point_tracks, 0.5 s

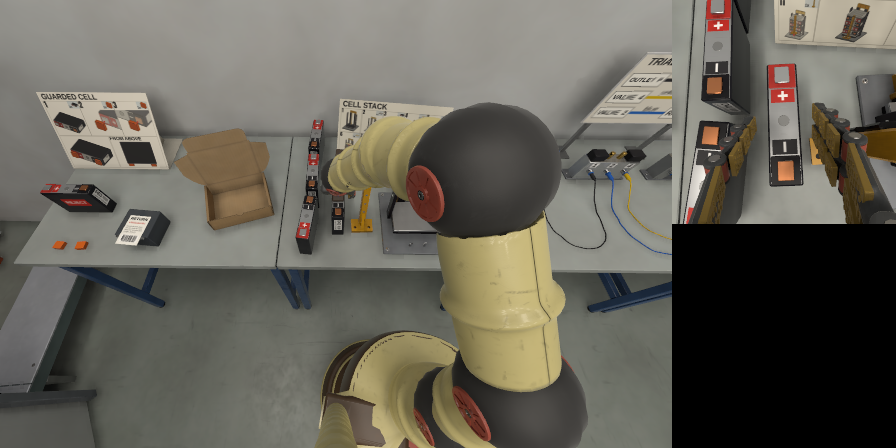R 8 -109 893, 1 1 100, 100 1 -1, 64. Base. Camera 894, 0 -50 -86
0: (337.4, 185.1, 0.773)
1: (324.9, 190.3, 0.894)
2: (350.1, 190.7, 0.893)
base: (0.000, 0.000, 0.000)

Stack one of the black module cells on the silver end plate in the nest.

0: (337.0, 190.2, 0.824)
1: (325.1, 194.7, 0.945)
2: (349.0, 194.8, 0.944)
